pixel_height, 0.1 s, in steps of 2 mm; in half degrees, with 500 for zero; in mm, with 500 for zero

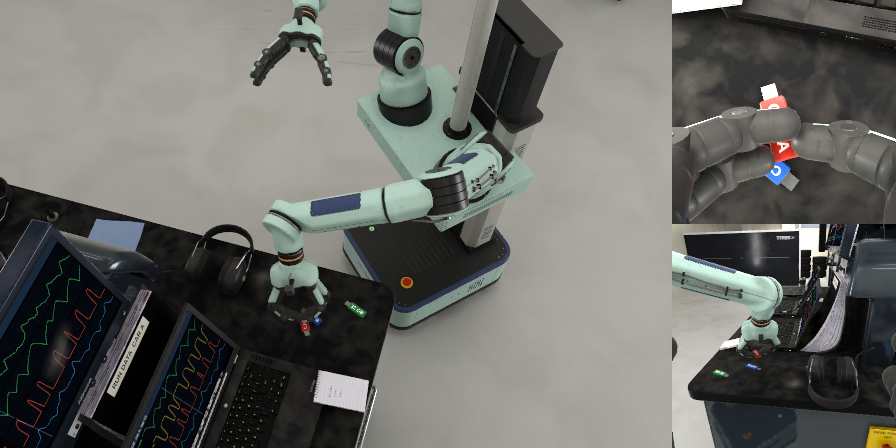R -127 1233 1130, -15 7 -99, -98 9 15, 152, tips 0 -92 177, 15 90 178, -15 90 178. L -104 1512 598, 10 87 -49, -99 9 -4, 2, tips 0 16 160, 15 1 155, -15 -18 162. Camera 2546, -1 87 50, 100 1 0

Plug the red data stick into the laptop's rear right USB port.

R291076656 L293317517502519502498t500487491i500500500m500518490
